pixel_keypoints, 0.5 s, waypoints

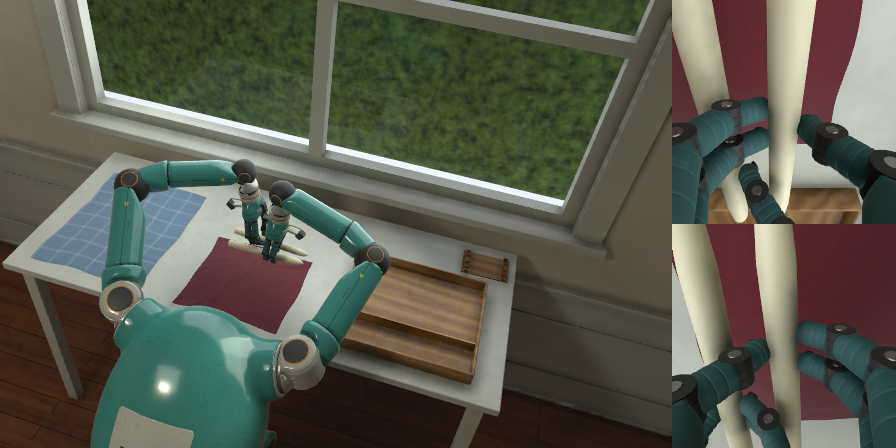R -181 86 1808, -16 71 68, -33 61 -72, 16, tips 0 -17 145, 12 16 146, -12 16 146. L -223 40 1851, 14 78 61, 35 -61 71, 15, tips 0 16 145, 12 -16 146, -12 -16 146. Base. Camera 1403, 8 -74 -67

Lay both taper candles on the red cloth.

R442499500439539497436545503t500513495i500491497m500490496 L417471500427515497424522503t500487495i500513495m500510497 B484531517
